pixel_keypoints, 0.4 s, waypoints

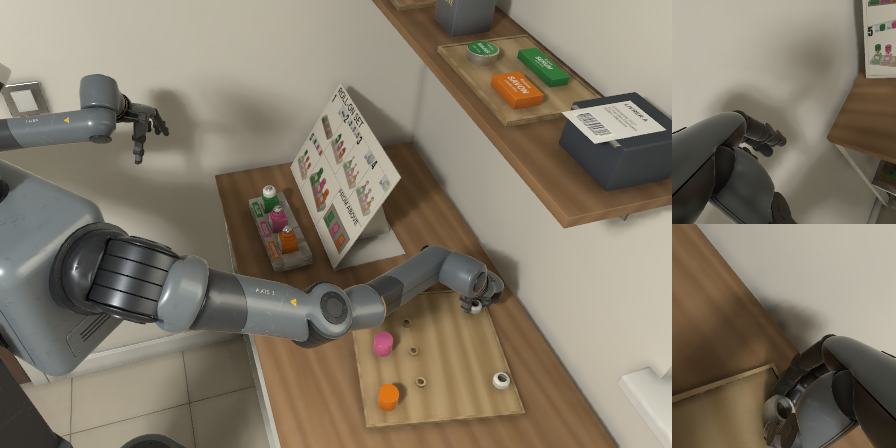R 319 183 1305, -2 71 70, 78 -43 46, 25, tips 17 26 123, 25 68 124, 6 68 124, -13 40 65. L -448 -192 1363, -2 72 70, -24 67 -70, 96, tips 17 13 122, 29 -106 123, 6 -107 125, -18 -107 121. Camera 1059, 2 -72 -70

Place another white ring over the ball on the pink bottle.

R647540470632598475641589470t502519495i499491497m500491497r500500496 L304315499303401500325360500
